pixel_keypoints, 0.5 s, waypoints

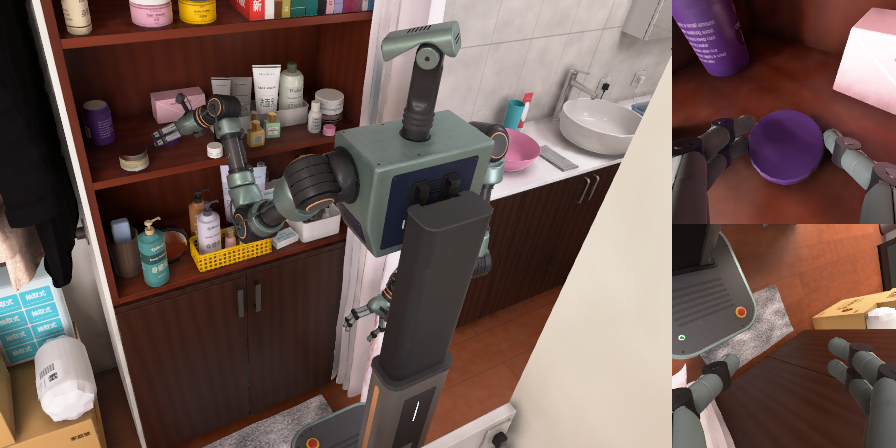R 77 353 1803, -62 76 21, -74 -48 -47, 84, tips 0 -51 145, 12 49 147, -12 50 147. L -487 -257 1578, -81 21 54, 42 -44 79, 66, tips 0 45 146, 12 -34 147, -12 -41 147. Camera 2120, 8 -79 -61

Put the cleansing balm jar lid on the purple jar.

R545619500534669501510649499t500500500i500501500m500500500 L358340496336356491322365502t500484498i500510498m500516498
